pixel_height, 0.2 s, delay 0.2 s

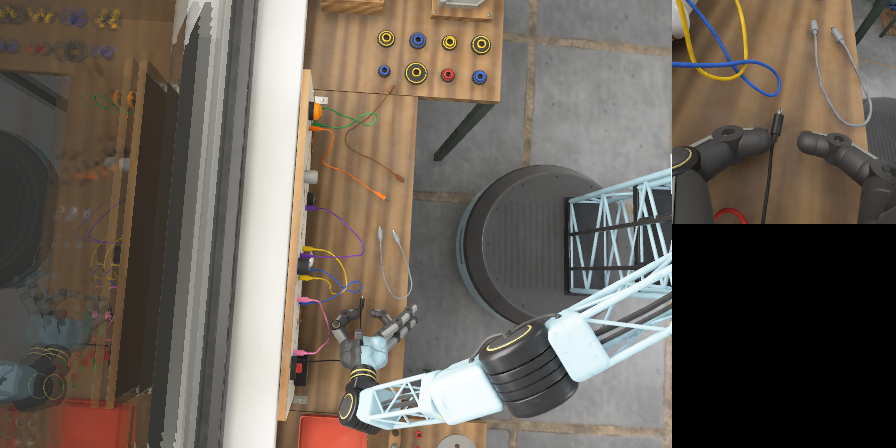R 82 1441 -95, 6 67 74, 99 -11 2, 24, tips 0 -25 158, 30 125 157, 0 22 160, -30 122 159. Base. Camera 1467, 1 100 9, 100 -1 0

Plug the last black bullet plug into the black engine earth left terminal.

R362305007499506501500t500500500i500500500m500500500r500503498 B500500500
